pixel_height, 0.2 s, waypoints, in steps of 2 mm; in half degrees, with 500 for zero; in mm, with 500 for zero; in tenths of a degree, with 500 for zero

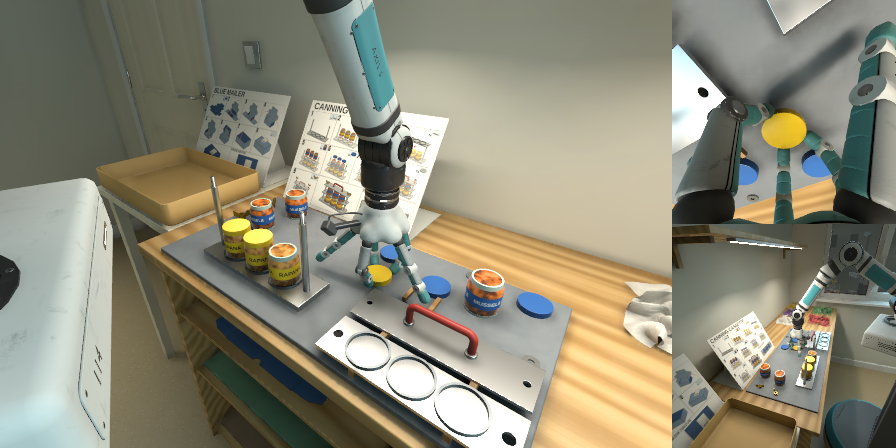R 78 405 540, 0 100 0, 56 -1 83, 52, tips 0 -33 147, 111 -36 131, 20 28 147, -21 28 147, -110 -35 132. Base. Camera 1252, 0 48 88, 100 1 0

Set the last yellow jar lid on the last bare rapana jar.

R376265431500500501485t500505498i494502505m497495498r502497499l504501504
